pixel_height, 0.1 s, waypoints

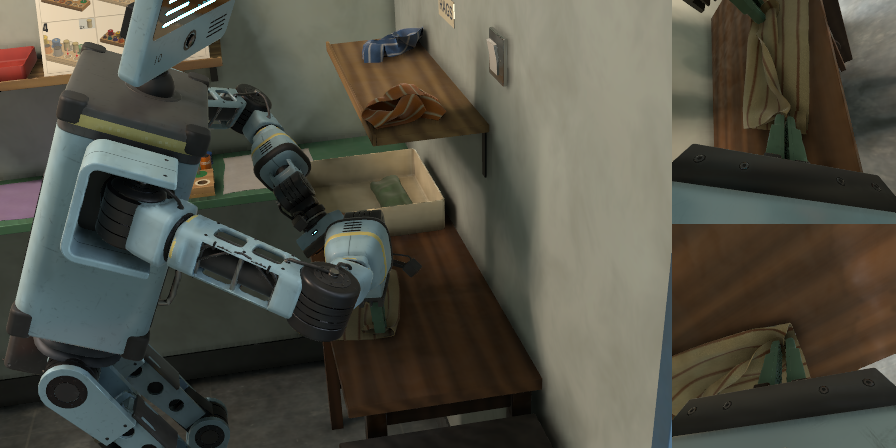R 12 972 1482, 8 100 -1, -17 0 -99, 8. L -46 966 1687, 51 70 -49, -71 67 22, 2. Base. Camera 994, -3 45 89, 100 8 0

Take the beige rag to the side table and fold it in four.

R379322022500500500493 L348270029500500500501 B500500500
